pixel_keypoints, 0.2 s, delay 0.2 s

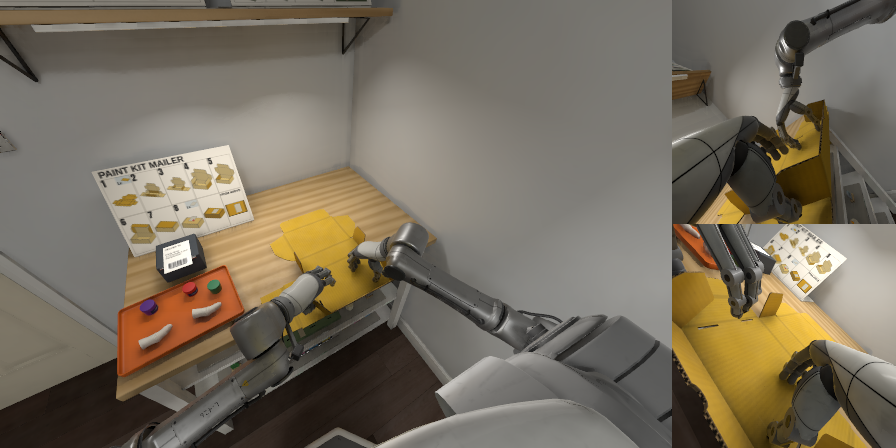R 90 158 775, 0 74 67, -77 -42 47, 61, tips 12 11 134, 24 87 135, 7 90 135, -11 92 131. L -40 197 674, 23 34 91, -53 83 -17, 65, tips 12 -9 134, 25 -91 136, 6 -90 136, -11 -91 131. Base. Camera 1458, 0 -74 -67

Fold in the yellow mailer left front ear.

R529537511538585503516565510t500500500i500503500m501515502r500500500 L485573550492605531510576522t500497500i500500500m500500500r500500500 B500500500
